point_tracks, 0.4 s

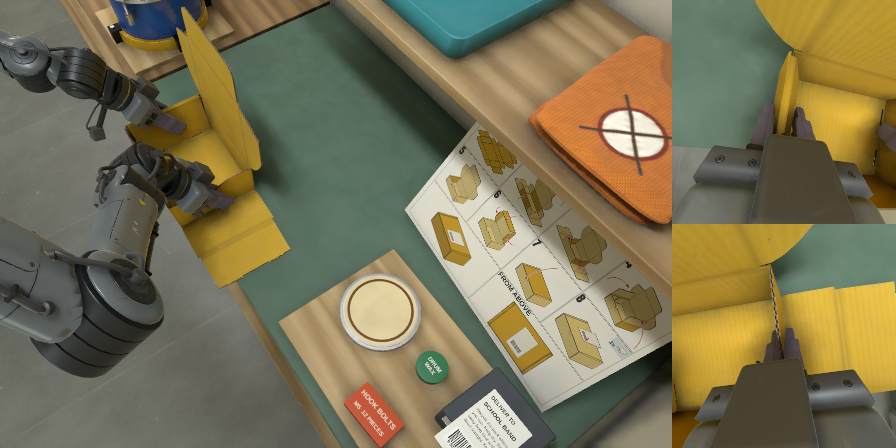R -219 -48 973, 43 18 88, 55 72 -42, 6. L -335 -212 1044, 51 23 83, 53 67 -52, 28. Base. Camera 1638, -1 -50 -87
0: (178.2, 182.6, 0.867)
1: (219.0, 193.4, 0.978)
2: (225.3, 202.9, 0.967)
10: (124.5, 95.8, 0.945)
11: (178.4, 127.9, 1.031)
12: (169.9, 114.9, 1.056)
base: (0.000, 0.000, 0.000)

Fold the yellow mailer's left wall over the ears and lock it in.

0: (175.7, 191.3, 0.876)
1: (217.8, 201.1, 0.986)
2: (222.5, 208.2, 0.977)
10: (128.0, 103.3, 0.951)
11: (175.5, 125.7, 1.055)
12: (171.6, 119.0, 1.062)
